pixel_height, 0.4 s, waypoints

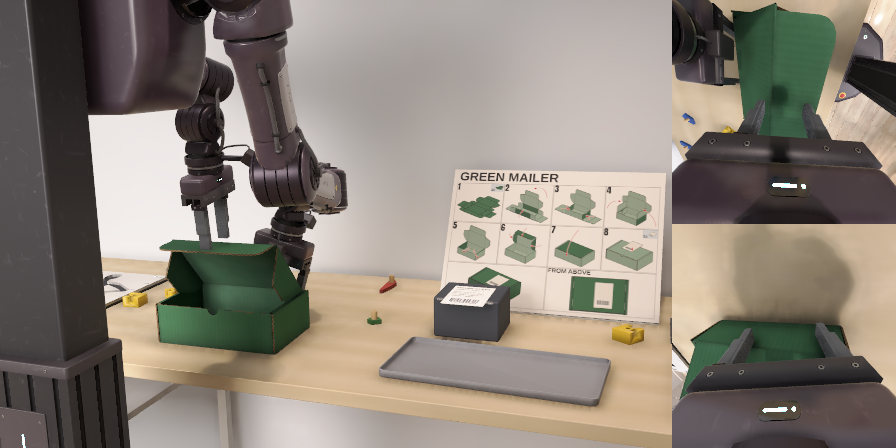R -140 435 1503, -27 96 3, 90 26 -35, 90. L -228 292 1393, 4 99 11, -35 11 -93, 54. Base. Camera 492, -1 19 98, 100 3 0

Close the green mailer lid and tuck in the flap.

R271294057500500500500 L210256167520500488500 B500500500
